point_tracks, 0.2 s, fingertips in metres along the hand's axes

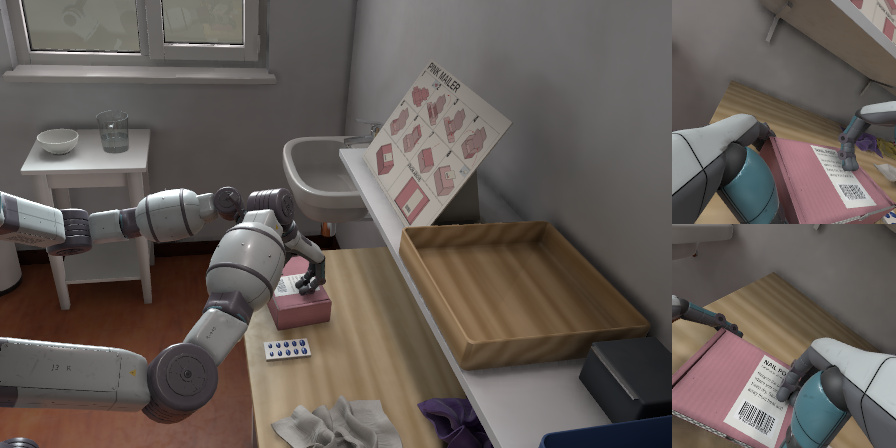R -104 152 1448, -27 85 45, 92 9 38, 72, tips 14 -16 150, 30 74 151, 5 78 151. L -145 120 1583, 20 88 -42, -96 8 -28, 119, tips 20 20 148, 27 -142 146, 4 -133 154. Base. Camera 1746, 8 -85 -51
0: (305.4, 243.9, 1.394)
1: (275.6, 283.2, 1.430)
2: (310.6, 285.1, 1.465)
3 thumb: (0.014, -0.016, 0.150)
4 index: (0.030, 0.074, 0.151)
5 middle: (0.005, 0.078, 0.151)
10: (274.8, 227.8, 1.634)
11: (256.1, 269.6, 1.563)
12: (306.4, 264.5, 1.602)
13 thumb: (0.020, 0.020, 0.148)
14 index: (0.027, -0.142, 0.146)
15 middle: (0.004, -0.133, 0.154)
base: (0.000, 0.000, 0.000)

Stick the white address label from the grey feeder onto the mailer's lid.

0: (303.8, 245.2, 1.397)
1: (271.8, 284.2, 1.431)
2: (311.1, 286.2, 1.472)
3 thumb: (0.014, -0.017, 0.150)
4 index: (0.030, 0.088, 0.155)
5 middle: (0.006, 0.088, 0.154)
10: (275.8, 229.7, 1.629)
11: (255.5, 271.4, 1.560)
12: (306.3, 267.3, 1.595)
13 thumb: (0.021, 0.015, 0.149)
14 index: (0.029, -0.132, 0.151)
15 middle: (0.006, -0.123, 0.155)
